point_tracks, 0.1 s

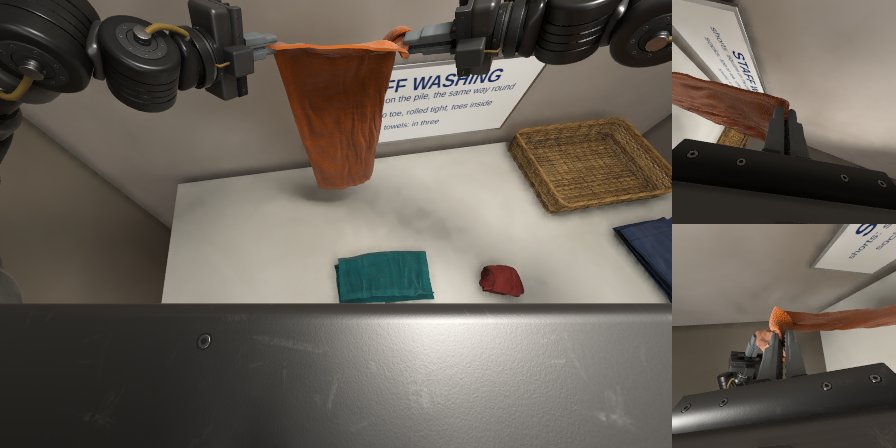R 128 -303 431, -84 -22 50, 43 30 85, 6. L -112 -299 429, 54 -57 62, 17 -65 -74, 3. Base. Head 0 63. Camera 818, 0 -45 -89
0: (494.1, 30.9, 0.371)
1: (410.4, 34.6, 0.420)
2: (413.1, 48.4, 0.442)
10: (206.4, 54.8, 0.354)
11: (267.3, 34.8, 0.420)
12: (267.7, 50.8, 0.437)
base: (0.000, 0.000, 0.000)
head: (0.000, 1.099)

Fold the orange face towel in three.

0: (494.3, 31.0, 0.371)
1: (410.7, 35.1, 0.420)
2: (413.2, 47.9, 0.441)
10: (205.0, 54.8, 0.354)
11: (266.2, 35.8, 0.421)
12: (266.5, 49.9, 0.436)
head: (-0.002, 1.098)
